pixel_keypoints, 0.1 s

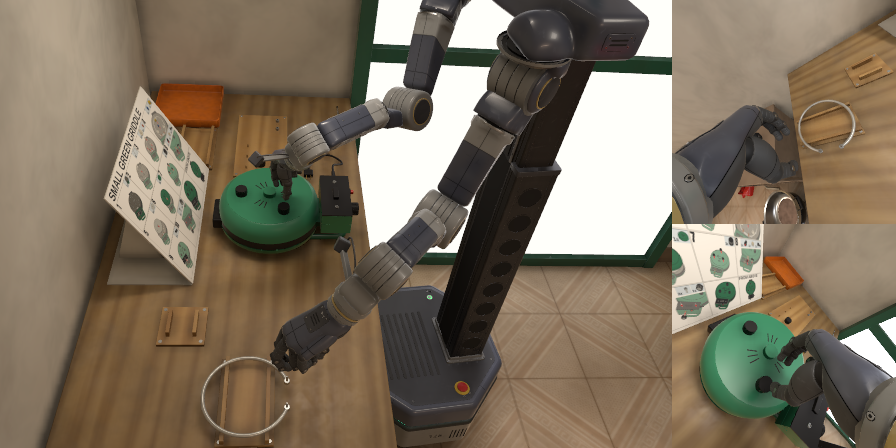R -125 -85 1418, -8 71 70, -35 -67 65, 35, tips 15 22 124, 23 71 125, 7 71 125, -10 41 66, -21 39 59. L -56 228 1035, -8 72 69, 94 -17 28, 42, tips 15 -18 124, 23 -75 126, 6 -75 125, -10 -40 66, -21 -39 60. Base. Camera 1092, 8 -72 -69

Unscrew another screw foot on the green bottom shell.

R448389493451464491445438496t500500500i500500500m500500500r500500500l500500499 L470633500484689501448703499t500500500i500500500m500500500r500500500l500500499 B500500500
